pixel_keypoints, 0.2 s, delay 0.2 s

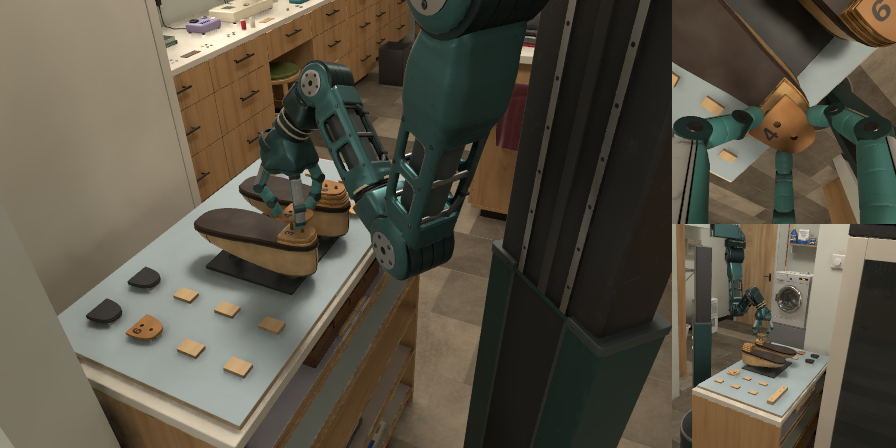R -72 -21 916, 5 83 56, 96 11 -24, 47, tips 0 -31 152, 28 16 152, -28 16 152. Base. Camera 664, -5 -82 -57

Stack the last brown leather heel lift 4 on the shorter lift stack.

R452394505444483503472488507t500511496i485491495m515492494 B500500500
